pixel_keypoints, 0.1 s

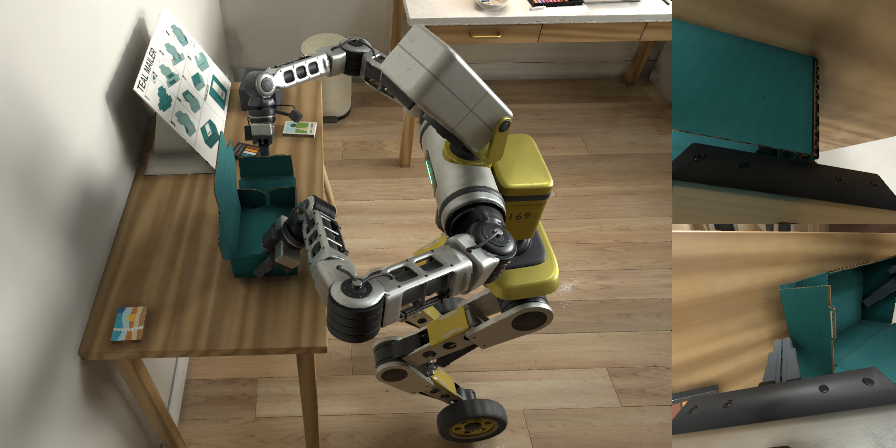R -174 -134 1386, 3 96 28, 6 28 -96, 0. L -167 96 1219, -62 55 55, 6 74 -67, 14. Base. Camera 985, 0 -68 -73

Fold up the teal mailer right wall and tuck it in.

R425339494429411497429414492 L456523505423575505424559502 B500500500
